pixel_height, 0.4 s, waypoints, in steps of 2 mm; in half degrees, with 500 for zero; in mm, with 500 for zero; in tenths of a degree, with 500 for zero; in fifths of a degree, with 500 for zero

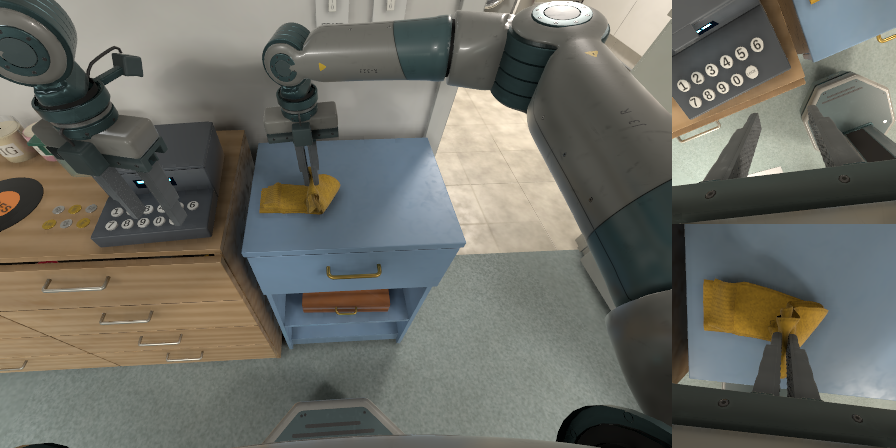R -53 476 485, 6 100 0, 100 -6 8, 8. L -285 380 310, 1 100 0, 98 -1 -20, 62. Base. Head -3 53. Camera 1380, 0 80 60, 100 0 0

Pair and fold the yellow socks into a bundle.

R275185437501467499501 L156211500 B500500500 E501500
